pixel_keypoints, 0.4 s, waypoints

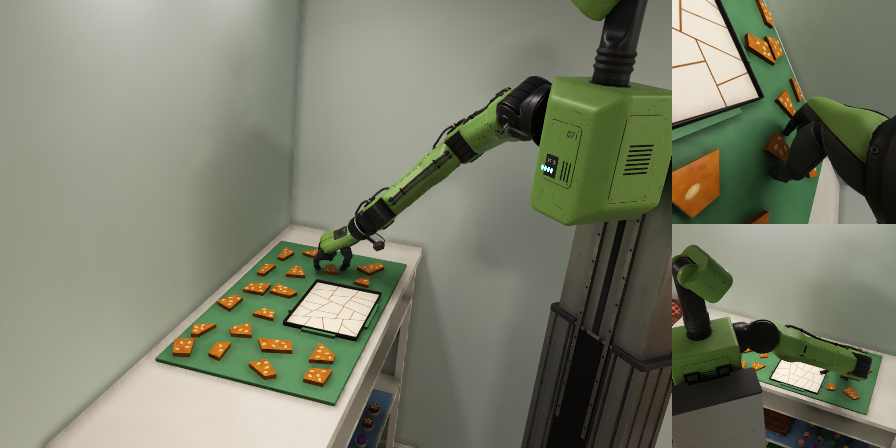R -14 118 1767, -11 71 69, -99 -5 -12, 34, tips 13 13 124, 15 81 125, 6 44 74, -10 41 66. Base. Camera 1618, 7 -93 -36

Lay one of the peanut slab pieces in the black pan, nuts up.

R499517501502563500485562501t502506500i500493500m500500499r500499500 B500500500
